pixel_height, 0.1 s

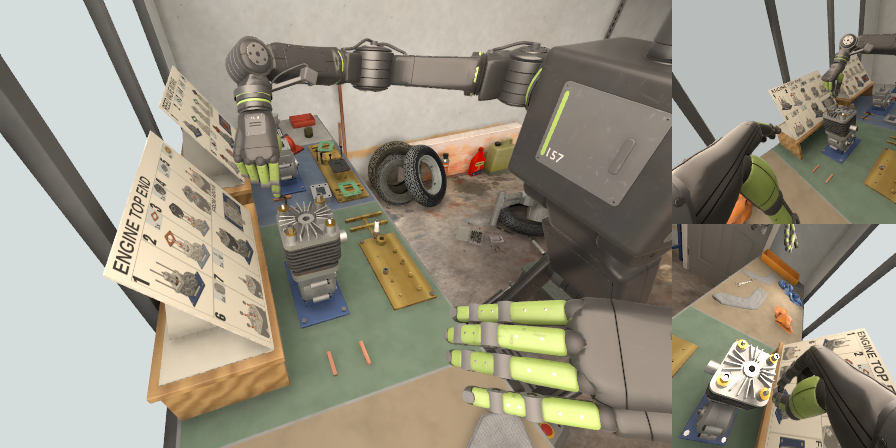R -129 331 498, 1 100 0, 11 0 -99, 1, tips 16 36 124, 16 58 126, 7 45 63, -10 43 55, -22 42 51. L 163 265 145, -19 86 47, 96 27 -10, 96, tips 8 30 114, 22 -117 119, 4 -118 124, -14 -119 117, -38 -123 85. Base. Camera 623, -3 65 76, 100 4 0

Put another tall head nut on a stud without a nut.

R273188292500498501499t502517494i503483494m500500500r500500500l500500500 L534338358500500500500t500500500i500500500r500500500l500499500 B500500500
